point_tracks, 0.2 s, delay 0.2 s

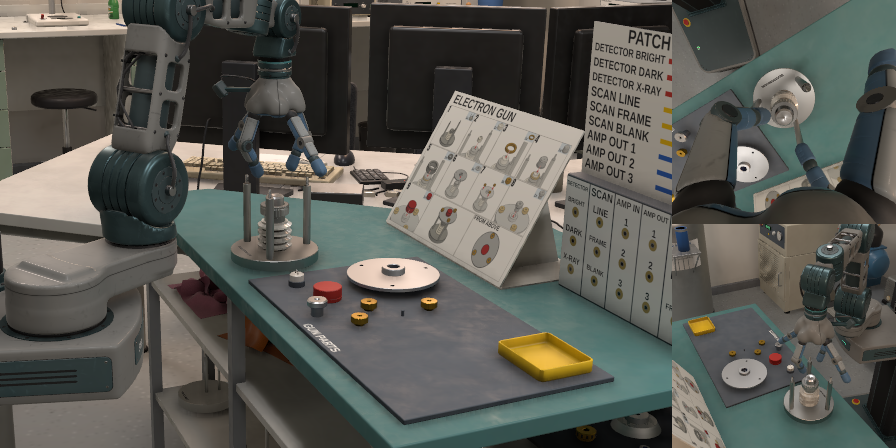R -109 -105 1892, -1 96 29, 75 -18 63, 54, tips 0 -37 157, 124 0 138, 0 36 157, -124 0 138. Base. Camera 625, 2 -96 -29
0: (273.9, 97.4, 1.857)
1: (257.5, 167.1, 1.869)
2: (290.2, 161.0, 1.916)
3: (0.000, -0.037, 0.157)
4: (0.124, 0.000, 0.138)
5: (0.000, 0.036, 0.157)
6: (-0.124, 0.000, 0.138)
base: (0.000, 0.000, 0.000)

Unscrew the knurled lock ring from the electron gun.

0: (273.7, 125.0, 1.872)
1: (256.6, 194.2, 1.882)
2: (290.8, 187.1, 1.932)
3: (0.000, -0.039, 0.158)
4: (0.125, 0.000, 0.138)
5: (0.000, 0.039, 0.158)
